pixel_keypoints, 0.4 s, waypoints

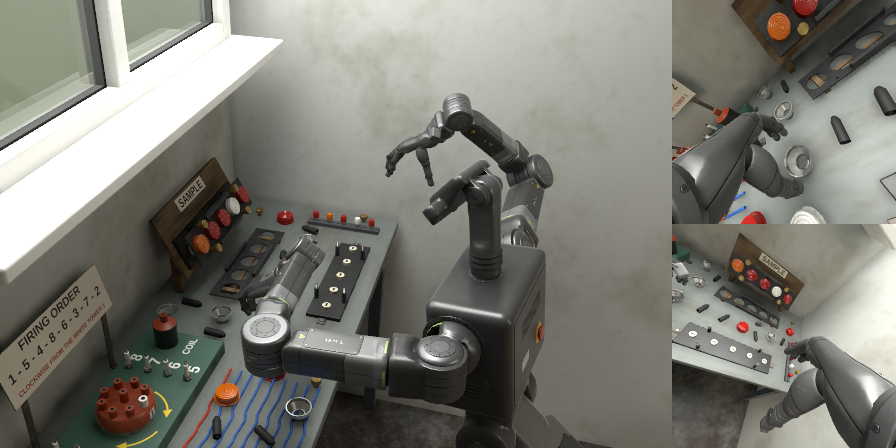R 193 -123 1827, -2 86 50, -88 -25 40, 96, tips 15 -12 123, 21 106 124, 4 106 125, -13 107 122, -28 104 102. L -170 217 1726, -2 86 51, 96 15 -22, 73, tips 15 -2 125, 24 -91 126, 6 -91 125, -10 -40 67, -22 -39 60. Base. Camera 1132, 2 -86 -51

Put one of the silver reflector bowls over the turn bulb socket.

R576365500593436500552421500 L429572501449637501411626501t500500500i500500500m501500500r500500500l501500499
